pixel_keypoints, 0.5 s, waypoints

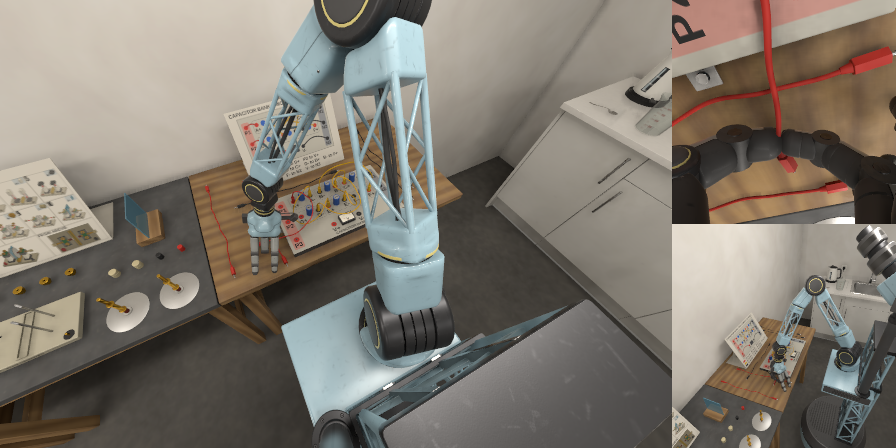R -245 69 874, -19 63 75, 15 78 -61, 0, tips 0 -13 157, 30 97 175, 0 6 160, -30 103 174. Base. Camera 789, 0 -56 -83

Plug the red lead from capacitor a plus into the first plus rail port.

R429500518430528517430536517t500510495i500497501m500484489r500505497 B500500500
